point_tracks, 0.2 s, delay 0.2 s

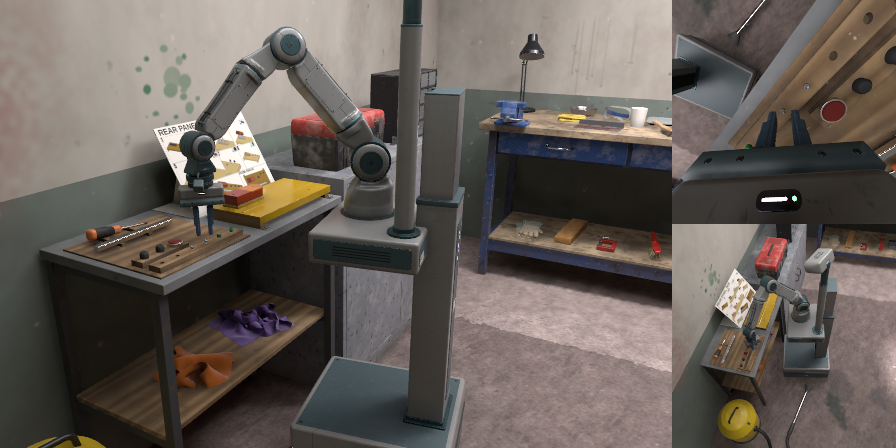R -345 16 1550, 1 94 33, -97 9 -24, 20. Base. Camera 1433, 0 -94 -33
0: (199.8, 184.9, 1.510)
1: (211.3, 228.4, 1.555)
2: (195.7, 229.8, 1.545)
base: (0.000, 0.000, 0.000)

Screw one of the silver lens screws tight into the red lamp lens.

0: (200.6, 191.0, 1.515)
1: (212.1, 234.1, 1.560)
2: (196.6, 235.6, 1.550)
